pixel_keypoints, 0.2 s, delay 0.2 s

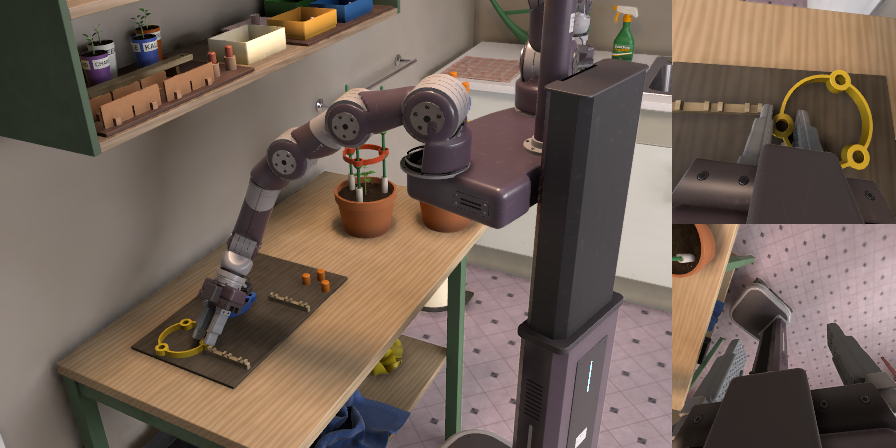R 564 -313 1743, 6 88 47, 99 -12 11, 94. L -289 249 1572, -38 92 -11, -78 -25 57, 26. Base. Camera 977, -6 -88 -47

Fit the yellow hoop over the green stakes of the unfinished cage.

R731235500 L390563490366637488372642497 B500500500
